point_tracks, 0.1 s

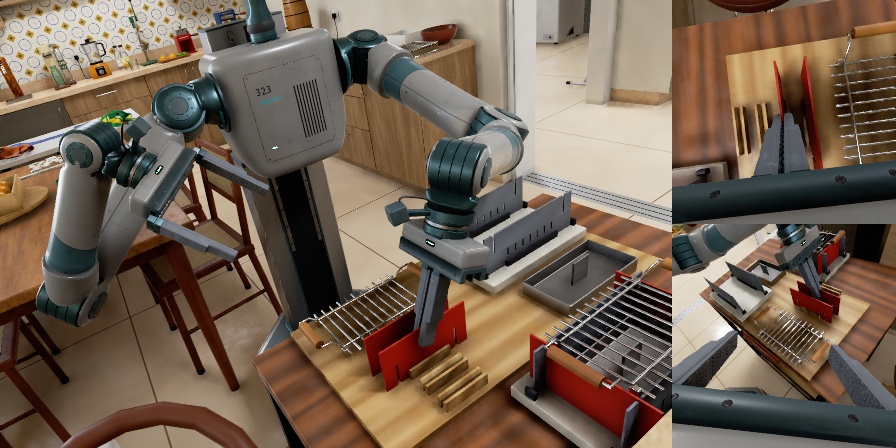R -149 -7 750, 89 43 17, -27 78 -57, 128. L 132 168 688, -12 94 31, -51 -33 80, 3. Camera 1332, -20 -86 -48
0: (175.6, 186.2, 0.729)
1: (260.7, 185.8, 0.792)
2: (226.5, 255.4, 0.708)
10: (437.9, 261.2, 0.651)
11: (417.8, 330.2, 0.697)
12: (427.6, 338.0, 0.679)

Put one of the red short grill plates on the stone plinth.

0: (175.7, 186.2, 0.729)
1: (260.7, 185.9, 0.792)
2: (226.4, 255.4, 0.708)
10: (437.3, 256.6, 0.647)
11: (417.8, 326.9, 0.692)
12: (426.6, 333.7, 0.676)
